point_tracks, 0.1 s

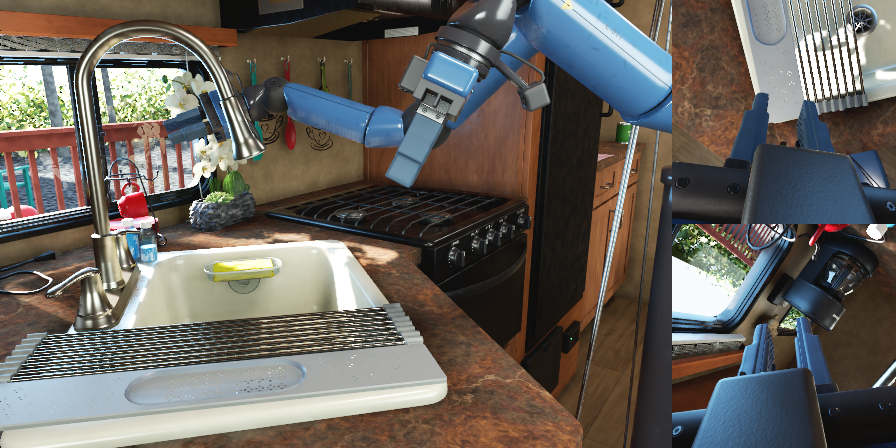R -327 -186 1085, -91 37 -18, 41 82 -39, 23. L 74 -57 592, -43 88 21, 21 -12 97, 28. Camera 339, -2 -97 -25
0: (228.9, 110.7, 1.107)
1: (169.2, 122.5, 1.093)
2: (175.5, 138.6, 1.077)
10: (455.2, 68.3, 0.567)
11: (404.7, 170.3, 0.615)
12: (400.7, 171.6, 0.568)

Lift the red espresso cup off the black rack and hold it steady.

0: (229.7, 121.0, 1.112)
1: (170.3, 132.8, 1.098)
2: (176.6, 148.9, 1.082)
10: (454.9, 88.4, 0.572)
11: (404.9, 187.9, 0.621)
12: (401.0, 190.6, 0.574)
